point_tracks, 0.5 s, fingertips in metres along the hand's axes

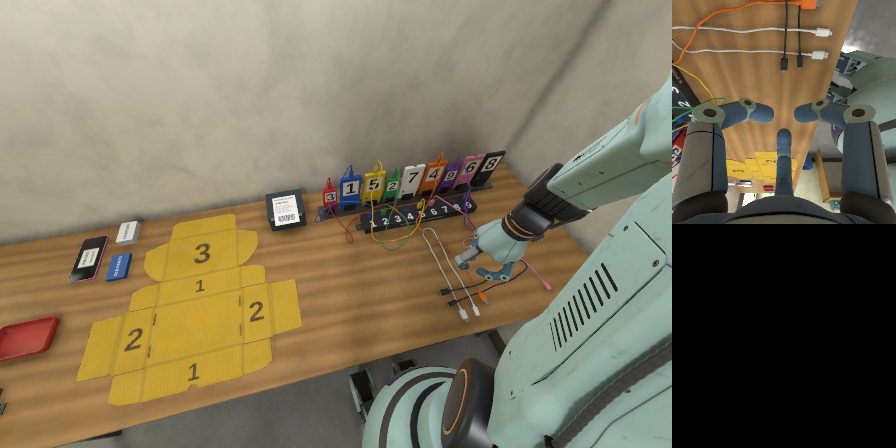R 322 101 612, -17 60 78, -27 73 -63, 26, tips 0 -21 133, 18 11 133, -18 11 133. Base. Camera 1509, 0 -58 -82
0: (504.0, 237.0, 0.519)
1: (469.0, 257.3, 0.626)
2: (470.1, 273.3, 0.598)
3 thumb: (0.000, -0.021, 0.133)
4 index: (0.018, 0.011, 0.133)
5 middle: (-0.018, 0.011, 0.133)
base: (0.000, 0.000, 0.000)

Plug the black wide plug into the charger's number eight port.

0: (504.5, 237.0, 0.519)
1: (469.4, 257.3, 0.627)
2: (470.5, 273.3, 0.598)
4 index: (0.018, 0.010, 0.133)
base: (0.000, 0.008, 0.000)
